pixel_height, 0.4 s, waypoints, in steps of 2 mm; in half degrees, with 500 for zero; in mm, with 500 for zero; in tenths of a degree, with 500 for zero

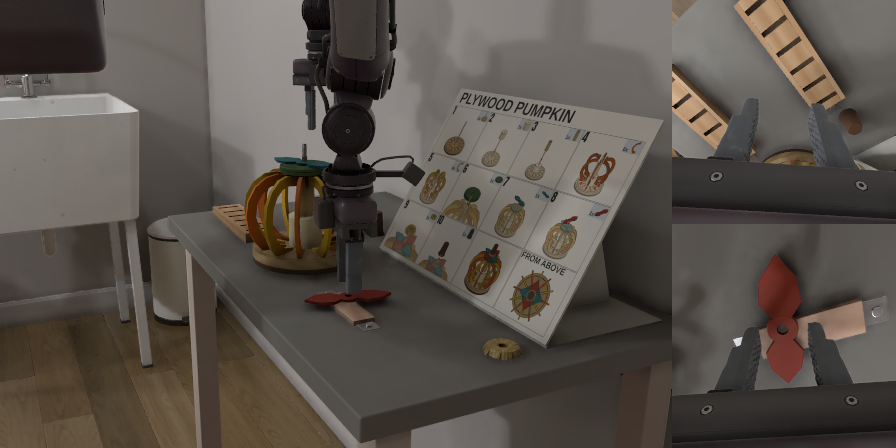R 19 349 947, 1 100 0, 23 0 -97, 38. L -22 203 1404, 0 100 0, 96 0 -28, 40. Base. Camera 1146, 0 28 96, 100 0 0

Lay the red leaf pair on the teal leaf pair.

R348289390501499499480 L324123471500500500500 B500500500
